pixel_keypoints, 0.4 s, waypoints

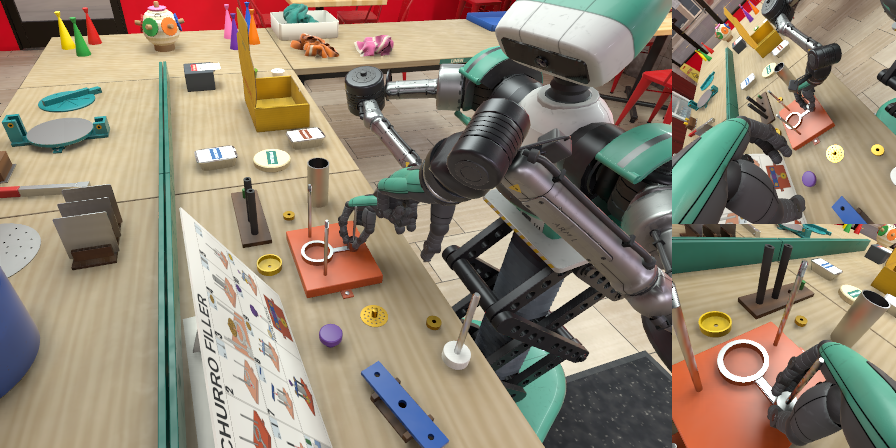R 35 37 982, -27 88 39, -71 -46 54, 14, tips 16 32 123, 23 55 123, 7 66 126, -10 40 59, -21 40 53. L 107 18 585, -3 79 62, 33 59 -74, 45, tips 15 -17 124, 23 -77 125, 6 -77 125, -10 -40 66, -21 -39 59. Base. Camera 690, 4 -78 -62

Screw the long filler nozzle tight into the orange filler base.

R529449504522527502508515504t500499500i500501500m500501500r500500500l500500499 L594401500591543497568496503t500501500i500500500m500499500r500500500l500500500 B500500500
